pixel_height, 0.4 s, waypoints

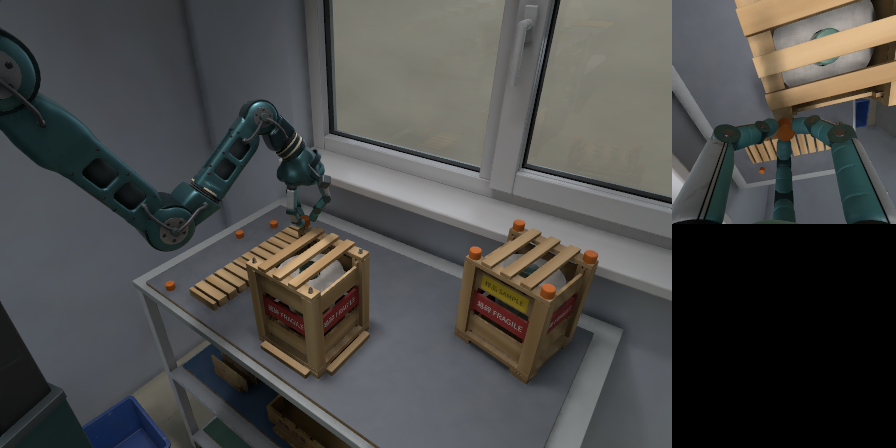R -88 510 848, 1 100 0, -99 1 -10, 19, tips 0 -17 152, 17 10 152, -15 9 152. Base. Camera 775, -2 53 85, 100 4 0

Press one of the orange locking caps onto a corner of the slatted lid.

R304218258500500500485t500509496i489494495m512493494 B500500500
